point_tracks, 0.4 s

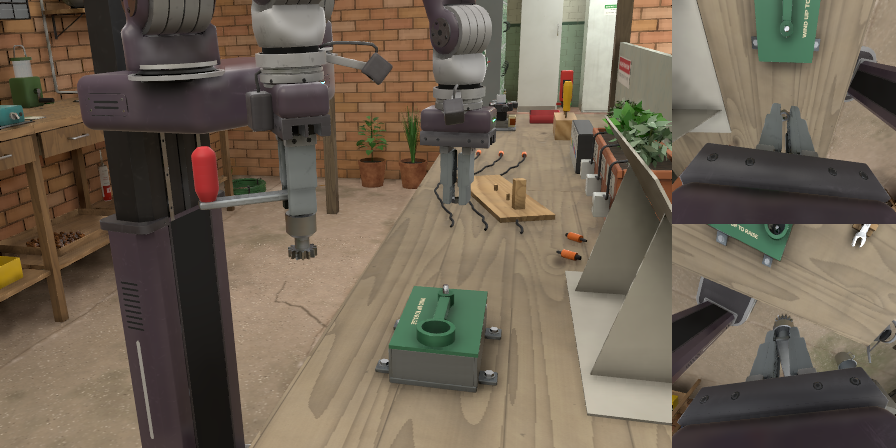R -39 -26 670, 4 95 31, 30 29 -91, 18. L 173 -42 903, 4 95 31, -90 -10 41, 12. Base. Camera 416, -4 -95 -30
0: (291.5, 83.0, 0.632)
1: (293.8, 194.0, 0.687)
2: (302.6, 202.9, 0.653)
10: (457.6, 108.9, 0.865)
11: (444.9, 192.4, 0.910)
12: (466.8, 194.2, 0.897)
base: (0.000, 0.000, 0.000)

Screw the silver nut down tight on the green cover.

0: (291.8, 82.0, 0.632)
1: (295.6, 195.0, 0.679)
2: (300.4, 199.8, 0.660)
10: (449.7, 146.5, 0.836)
11: (440.7, 232.3, 0.874)
12: (455.7, 232.7, 0.870)
